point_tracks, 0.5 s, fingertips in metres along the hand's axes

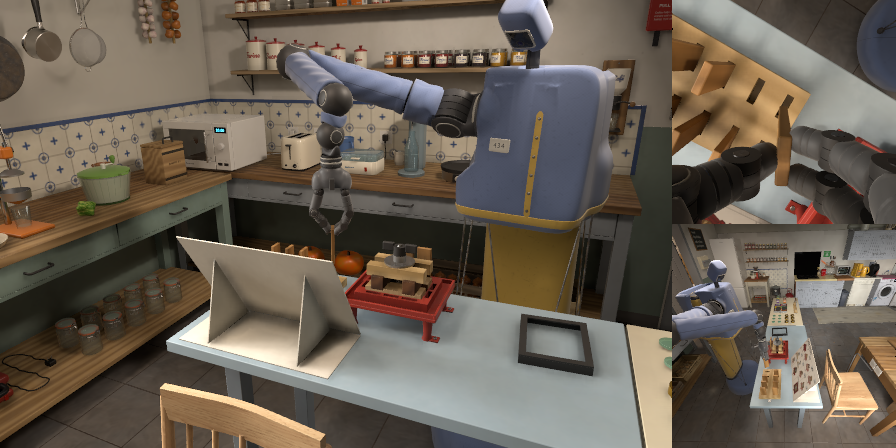R -9 8 1437, 2 95 32, 100 -3 1, 4, tips 0 -14 176, 15 12 177, -15 12 178. Base. Camera 1520, -3 -94 -33
0: (330.8, 185.4, 1.398)
1: (327.8, 225.8, 1.436)
2: (335.9, 225.6, 1.437)
3 thumb: (0.000, -0.014, 0.176)
4 index: (0.015, 0.012, 0.177)
5 middle: (-0.015, 0.012, 0.178)
base: (0.000, 0.000, 0.000)

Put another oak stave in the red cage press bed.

0: (360.1, 183.4, 1.351)
1: (358.1, 225.9, 1.383)
2: (363.5, 224.4, 1.395)
3 thumb: (0.000, 0.014, 0.160)
4 index: (0.015, -0.009, 0.167)
5 middle: (-0.015, -0.010, 0.167)
